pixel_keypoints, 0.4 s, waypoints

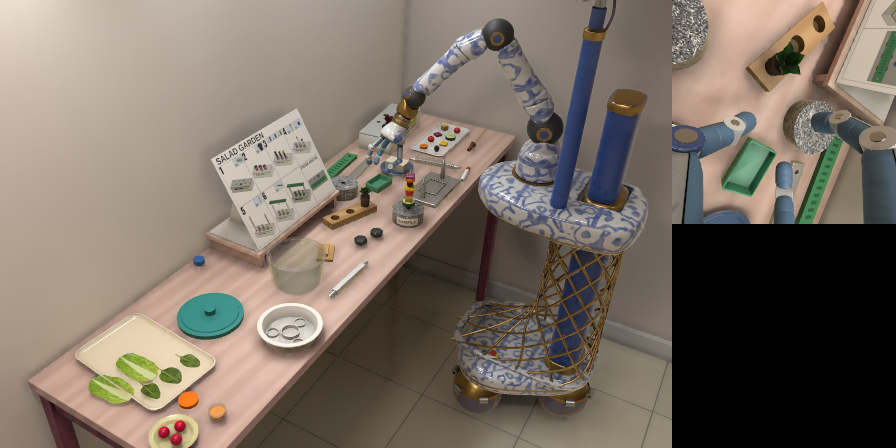R 142 -204 2277, -46 85 28, -79 -53 31, 58, tips 0 -37 147, 32 18 146, -32 19 146. Base. Camera 2074, 0 -84 -55

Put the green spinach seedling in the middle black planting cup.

R550380482544436482527423478t500500499i500500500m500500500 B500500500
